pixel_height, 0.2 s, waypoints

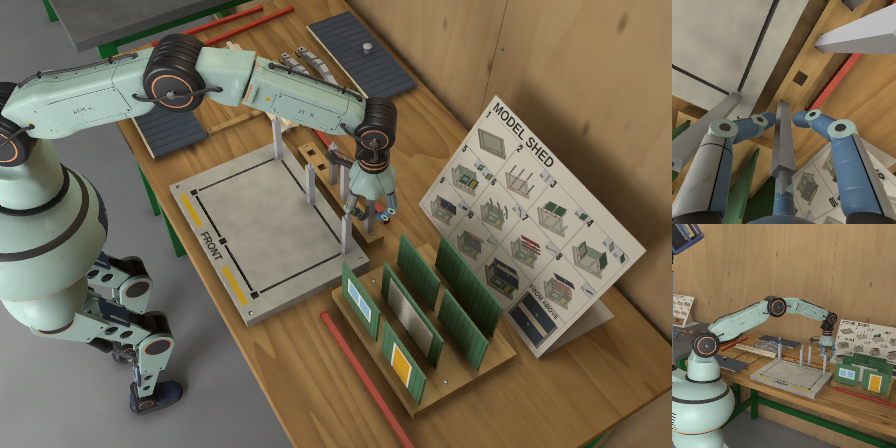R 75 1148 872, 0 100 0, 86 -1 51, 23, tips 0 -19 146, 17 10 147, -17 10 147. Base. Camera 1218, 0 81 59, 100 0 0

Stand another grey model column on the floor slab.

R369210070500500500491t500504500i496498500m504498500
